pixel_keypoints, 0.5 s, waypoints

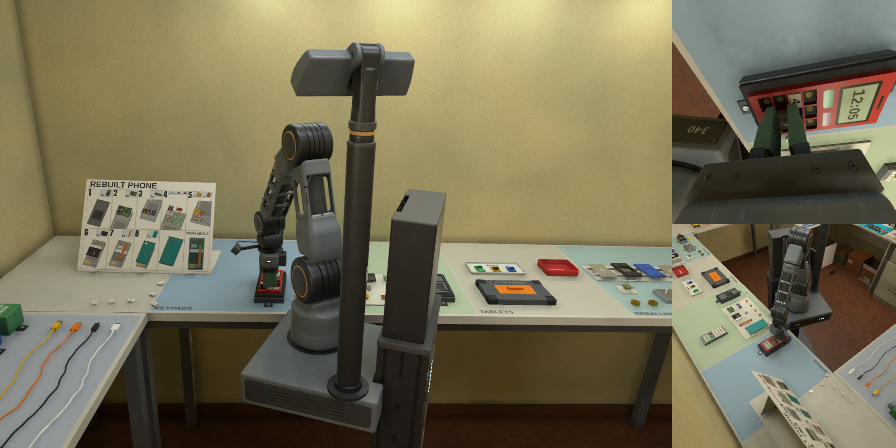R -195 170 1495, -4 94 35, -5 -35 93, 12. Base. Camera 735, 4 -94 -35

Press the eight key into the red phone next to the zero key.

R433526499433587496434577502
